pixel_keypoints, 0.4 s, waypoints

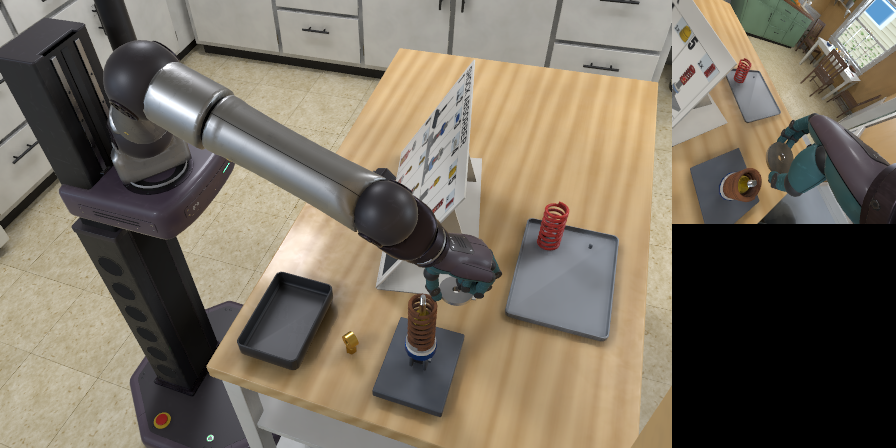R 178 95 871, 7 69 72, 97 -22 12, 42, tips 15 16 124, 24 73 125, 6 74 126, -10 42 56, -22 42 51. Base. Camera 930, -7 -70 -71

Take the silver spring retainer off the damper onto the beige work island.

R674532515646608524679616502t501518497i499490498m500491498r500501499l500500500 B500500500
